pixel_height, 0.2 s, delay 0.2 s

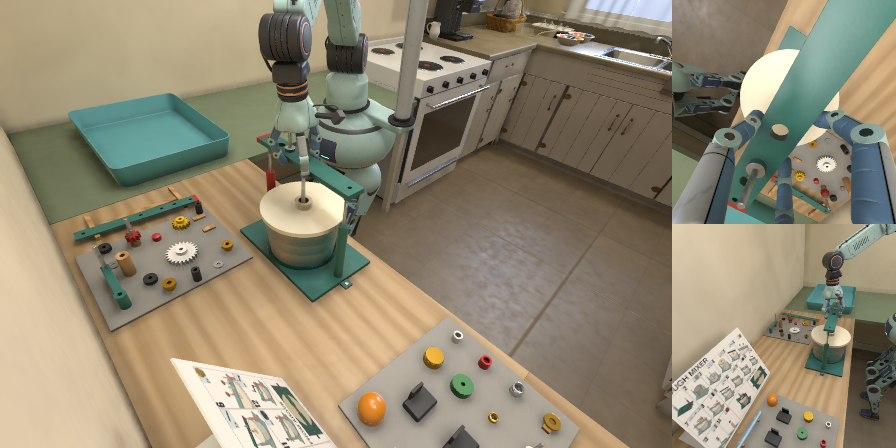R -48 390 671, 11 99 7, -72 13 -68, 66, tips 0 -36 156, 36 23 146, -37 23 146. Base. Camera 661, 5 64 76, 100 -7 0

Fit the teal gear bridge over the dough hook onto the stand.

R299162267500500500485t500518497i494489498m507488498 B500500500
